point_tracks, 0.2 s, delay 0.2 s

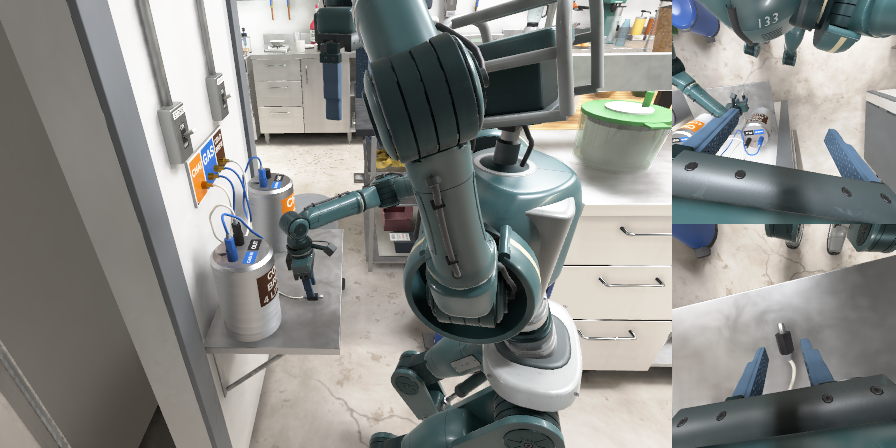R -71 178 1124, 17 84 52, -2 53 -85, 42. L 20 -182 582, 2 85 52, -37 49 -79, 110. Base. Camera 785, -2 -85 -52
0: (300.6, 251.9, 1.062)
1: (310.7, 278.9, 1.151)
2: (309.0, 293.4, 1.098)
10: (348.1, 5.2, 0.519)
11: (331.7, 110.6, 0.531)
12: (362.4, 88.4, 0.633)
base: (0.000, 0.000, 0.000)

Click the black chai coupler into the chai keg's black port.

0: (302.0, 261.3, 1.078)
1: (311.2, 287.3, 1.167)
2: (309.7, 302.0, 1.114)
10: (348.0, 5.0, 0.519)
11: (331.6, 110.5, 0.531)
12: (362.4, 88.3, 0.633)
